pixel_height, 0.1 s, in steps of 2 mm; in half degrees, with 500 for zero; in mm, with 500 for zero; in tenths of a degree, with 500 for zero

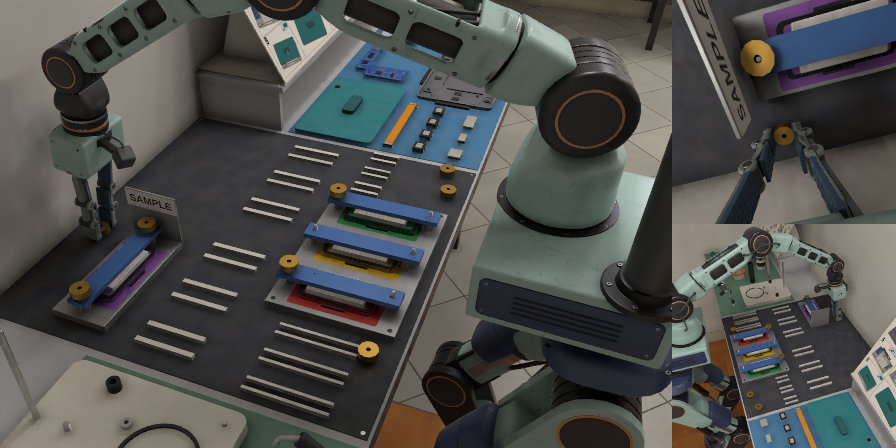R -381 667 860, -12 99 4, -36 0 -93, 25. Base. Camera 1477, 0 62 79, 100 0 0

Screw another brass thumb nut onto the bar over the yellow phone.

R098217407500500500492 B500500500
